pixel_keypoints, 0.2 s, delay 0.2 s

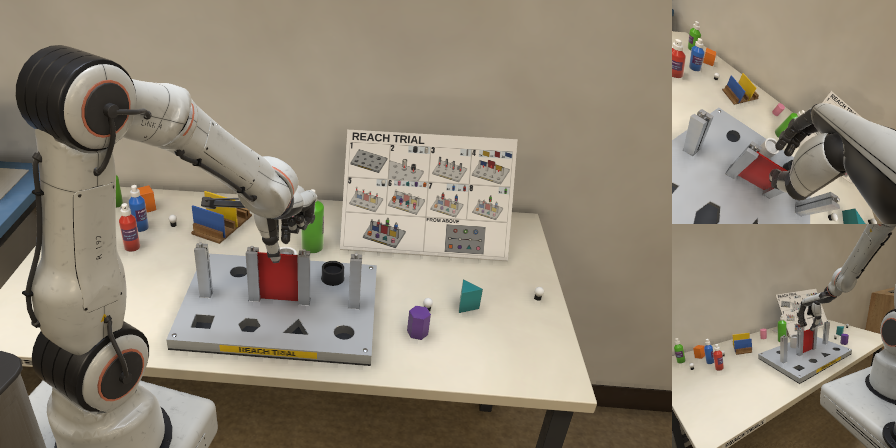R -122 43 1364, 0 75 66, 10 -66 75, 36, tips 21 38 176, 34 95 178, 9 95 178, -14 57 94, -31 55 84. Base. Camera 1736, 2 -83 -56

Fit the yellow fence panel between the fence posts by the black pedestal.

R426422508429505506434477509t500499500i500500500m500500500r500500499l501501499 B500500500
